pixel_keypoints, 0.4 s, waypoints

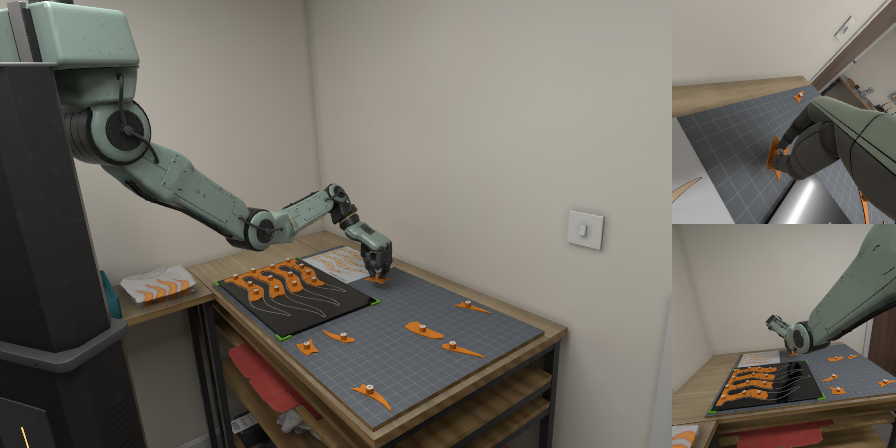R 126 146 1418, 10 95 28, 85 7 -51, 2, tips 19 41 148, 22 71 150, 8 53 83, -13 48 74. Base. Camera 628, -7 -95 -29

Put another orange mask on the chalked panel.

R529509494529566492534565498t501504499i501496499m500500499r500501498 B500500500
